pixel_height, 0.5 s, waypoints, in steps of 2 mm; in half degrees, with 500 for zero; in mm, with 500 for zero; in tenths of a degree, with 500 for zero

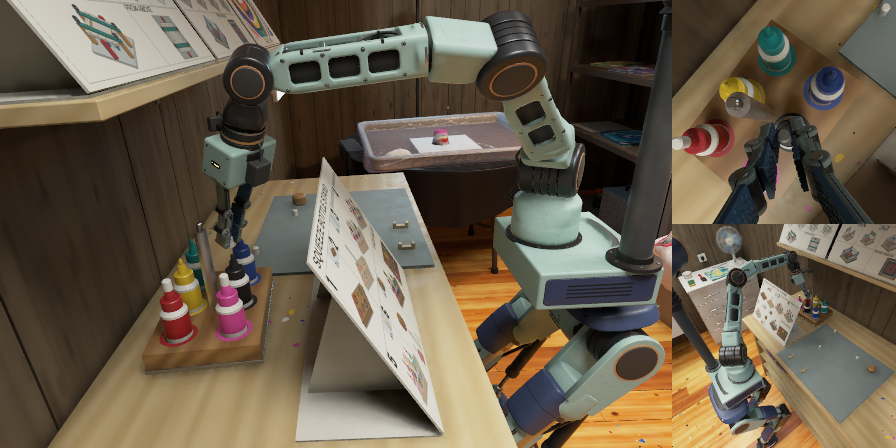R -205 311 700, -31 93 22, 57 0 82, 14. Base. Camera 1342, -3 40 92, 100 7 0

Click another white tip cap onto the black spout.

R231243505500500500490
